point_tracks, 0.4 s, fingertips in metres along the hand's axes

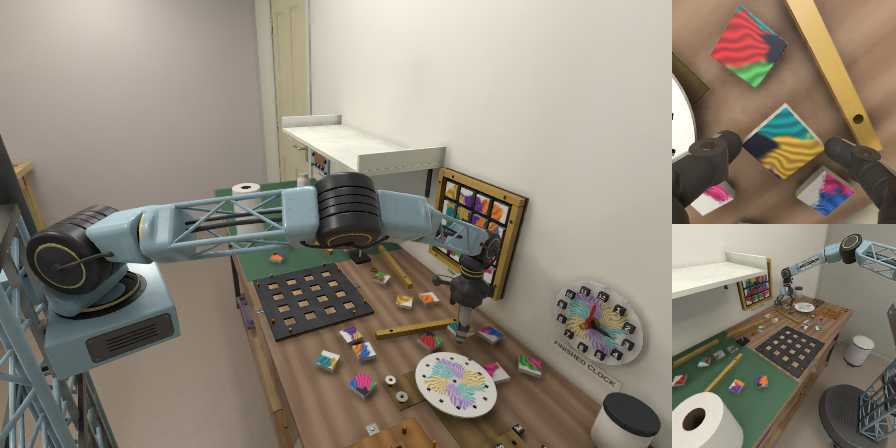R 370 299 1029, -1 91 42, 35 -39 85, 72, tips 0 -49 175, 30 109 169, 0 46 178, -30 109 169. Base. Camera 1734, 1 -91 -42
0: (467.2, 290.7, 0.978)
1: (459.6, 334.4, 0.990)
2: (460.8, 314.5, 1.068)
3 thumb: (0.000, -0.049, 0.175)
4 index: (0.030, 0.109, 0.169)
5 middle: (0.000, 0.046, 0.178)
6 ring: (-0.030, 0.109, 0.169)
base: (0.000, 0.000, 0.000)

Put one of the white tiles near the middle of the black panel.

0: (433.3, 275.6, 1.016)
1: (426.5, 316.3, 1.035)
2: (429.5, 301.2, 1.100)
3 thumb: (0.000, -0.045, 0.175)
4 index: (0.030, 0.105, 0.171)
5 middle: (0.000, 0.040, 0.177)
6 ring: (-0.030, 0.105, 0.171)
